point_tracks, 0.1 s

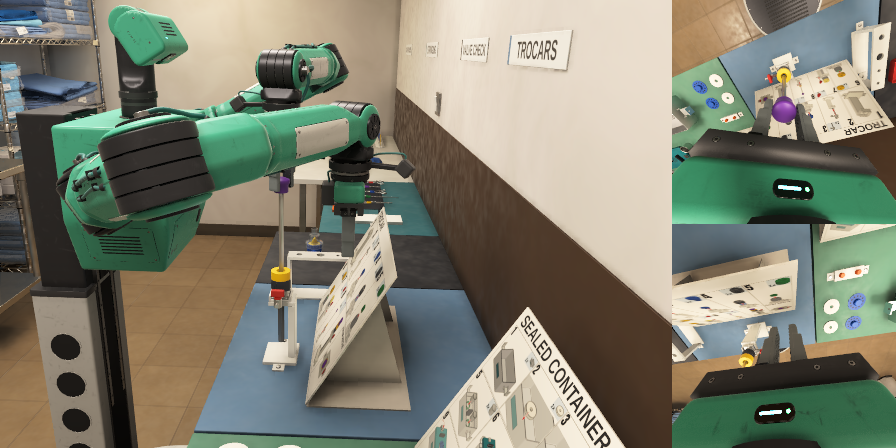R 20 40 921, -2 95 31, -3 31 -95, 15. L -104 -79 1032, -3 95 31, 53 -25 81, 32. Base. Camera 623, 2 -95 -31
0: (348.9, 177.7, 0.884)
1: (347.0, 242.8, 0.937)
2: (346.7, 250.0, 0.904)
10: (280.4, 118.4, 0.995)
11: (288.7, 179.3, 1.053)
12: (272.1, 184.4, 1.010)
base: (0.000, 0.000, 0.000)

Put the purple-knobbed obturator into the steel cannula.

0: (348.7, 177.7, 0.884)
1: (346.9, 242.9, 0.937)
2: (346.6, 250.0, 0.904)
10: (280.0, 139.4, 1.006)
11: (286.8, 199.0, 1.061)
12: (273.4, 203.8, 1.026)
